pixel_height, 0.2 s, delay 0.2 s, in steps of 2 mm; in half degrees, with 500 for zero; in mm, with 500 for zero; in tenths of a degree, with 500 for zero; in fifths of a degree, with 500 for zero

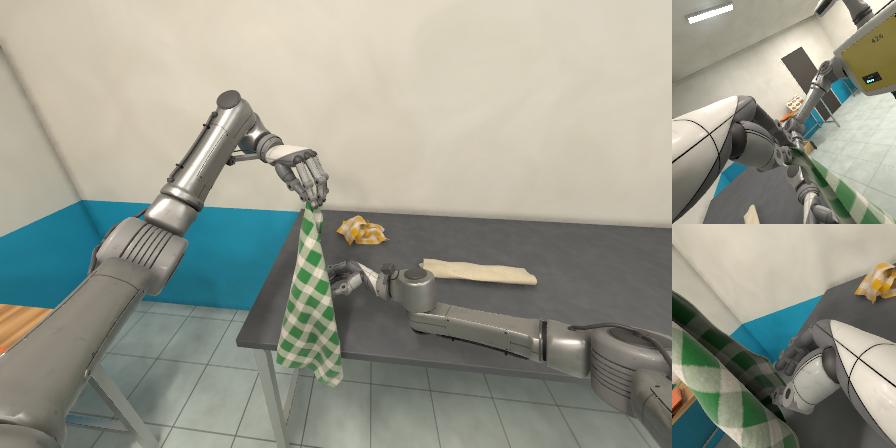R -32 486 512, -91 37 -18, -19 0 98, 25, tips 15 30 134, 25 71 135, 6 72 135, -11 72 131. L -48 242 505, 45 82 -36, -64 58 51, 0, tips 19 -52 133, 26 -61 137, 6 -56 136, -12 -52 131. Base. Head 6 30. Camera 1413, 0 50 86, 100 0 0

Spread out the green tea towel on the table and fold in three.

R313289460500500500493t500503500i499497499m500499500r500499500 L312201586t500492497i497512496m500504498 B500500500
